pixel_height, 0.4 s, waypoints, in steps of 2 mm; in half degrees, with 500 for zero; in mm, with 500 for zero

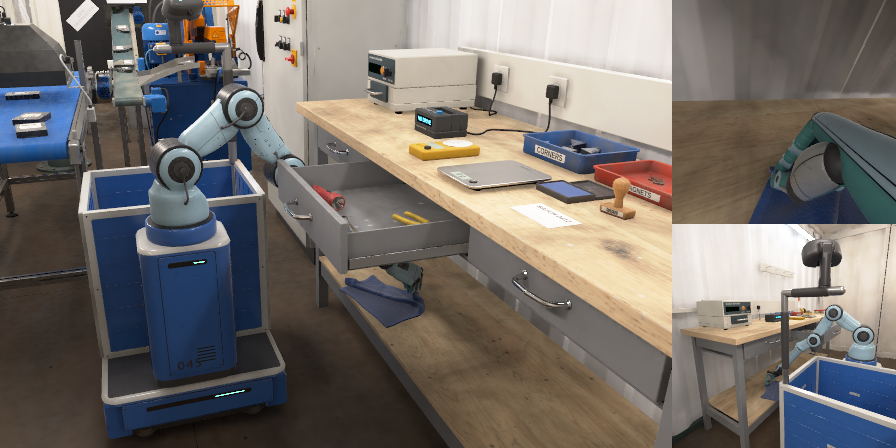R 283 1024 2027, 21 91 35, 94 -9 -33, 0, tips 19 44 148, 20 62 150, 8 54 74, -12 51 66, -26 49 60. Camera 1301, 0 36 93, 100 0 0

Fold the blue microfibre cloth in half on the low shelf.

R410285148524524481500t504542479i508460477m500500500r499500500l500500500
